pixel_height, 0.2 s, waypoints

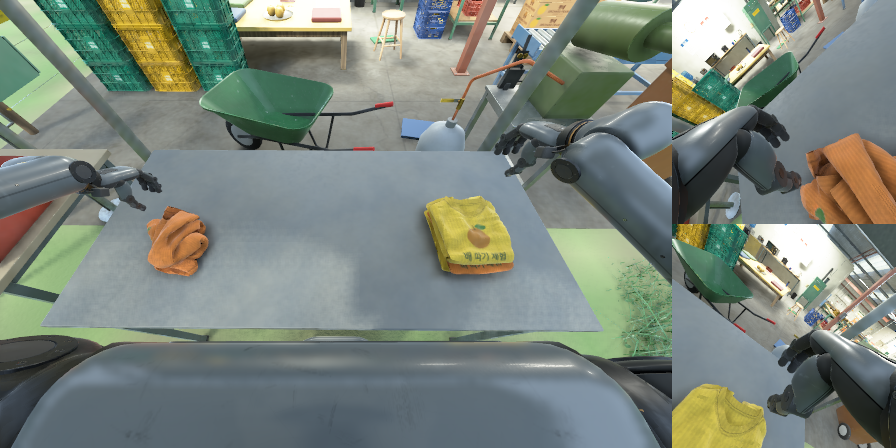R 417 381 420, 1 98 18, 0 -18 98, 45, tips 16 16 124, 26 77 124, 6 78 124, -15 78 121. L -554 518 415, 0 100 0, -13 0 -99, 50, tips 17 -14 124, 27 -80 125, 6 -80 125, -16 -81 121. Base. Head 0 58. Camera 649, 0 85 53, 100 0 0

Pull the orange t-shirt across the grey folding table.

R506159268500500500499t500500500i500501500r500500500 L151198119500504500501t500501500i500500500m500500500r500500500 B500500500 E499500
